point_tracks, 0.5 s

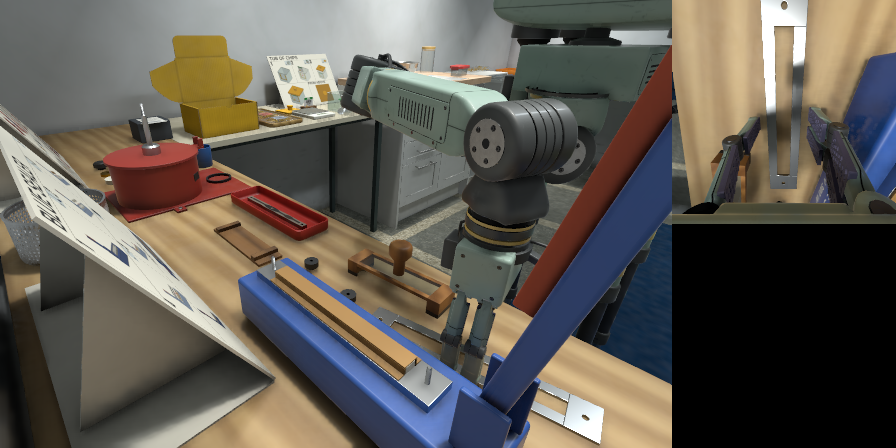R 162 143 440, 0 89 46, -60 37 -71, 60. Base. Camera 1161, 0 -89 -46
0: (489.5, 257.8, 0.385)
1: (481.0, 323.7, 0.469)
2: (458.1, 363.9, 0.412)
base: (0.000, 0.000, 0.000)

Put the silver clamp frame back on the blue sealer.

0: (488.3, 264.2, 0.389)
1: (480.0, 328.5, 0.473)
2: (457.3, 369.0, 0.416)
